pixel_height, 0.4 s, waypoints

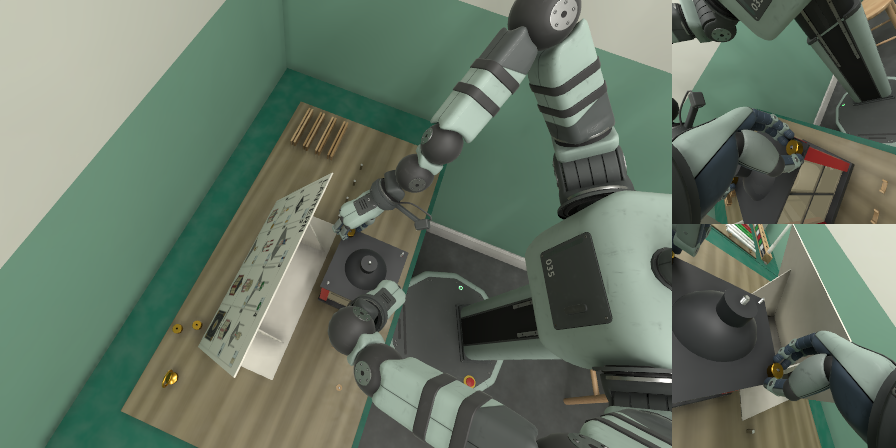R 92 688 269, -6 100 -2, -93 -6 -36, 22, tips 13 21 105, 20 56 106, 5 57 106, -9 36 47. L 156 686 107, 5 100 5, -75 7 -66, 22, tips 12 -22 105, 20 -56 105, 6 -56 106, -8 -36 47. Base. Camera 880, 8 92 38, 100 -8 0

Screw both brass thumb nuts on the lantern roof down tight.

R350230193499402501503t500498500i500502500m500501500r501498506 L383305194501403500503t500502500i500498501m500497499r500502506 B500500500
